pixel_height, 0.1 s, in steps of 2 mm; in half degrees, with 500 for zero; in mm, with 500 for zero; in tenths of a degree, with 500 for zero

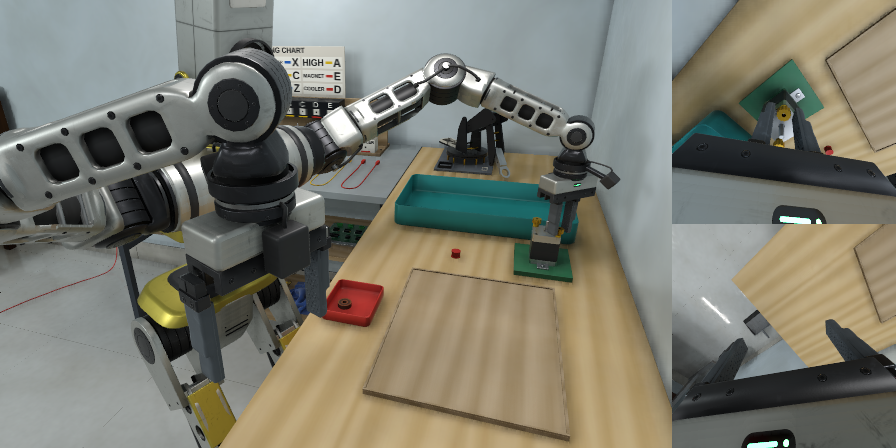R -68 270 360, 0 100 0, 69 0 73, 110. L 474 462 958, 0 100 0, -94 0 -35, 26. Base. Camera 1369, -1 42 91, 100 3 0

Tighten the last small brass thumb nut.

R268330549 L559227454500500500475
